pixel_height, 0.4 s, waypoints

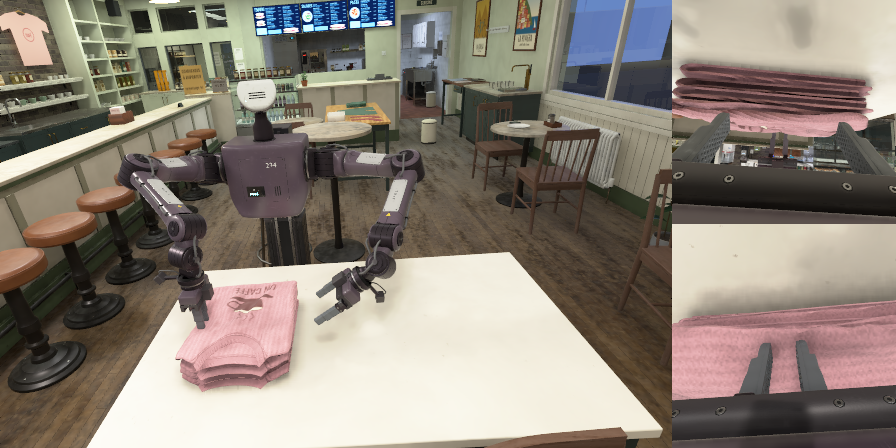R -421 670 859, 0 100 -1, -1 1 100, 24. L -87 645 865, -82 58 -1, 1 0 -100, 109. Base. Camera 752, -3 42 91, 100 7 0

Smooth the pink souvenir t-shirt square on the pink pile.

R201313108500501500501 L319305107 B500500500
